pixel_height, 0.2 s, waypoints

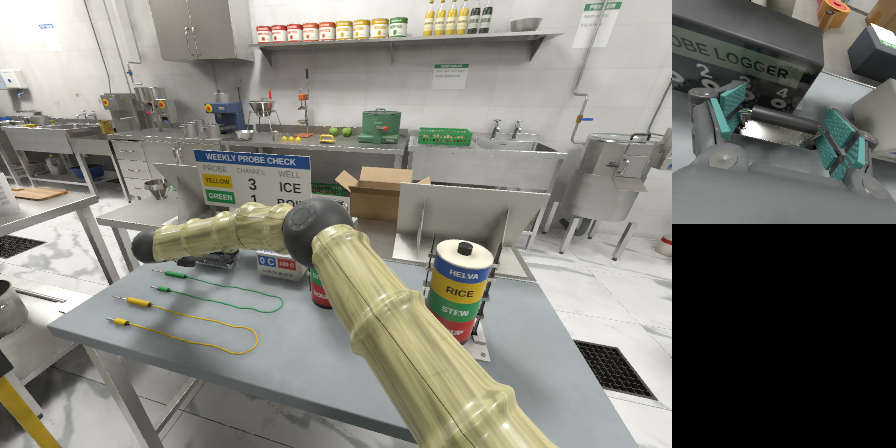R -395 473 764, 24 56 79, 96 0 -28, 96. Head -6 26. Camera 530, 0 44 90, 100 0 0

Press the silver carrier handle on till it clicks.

R217248078499502500490
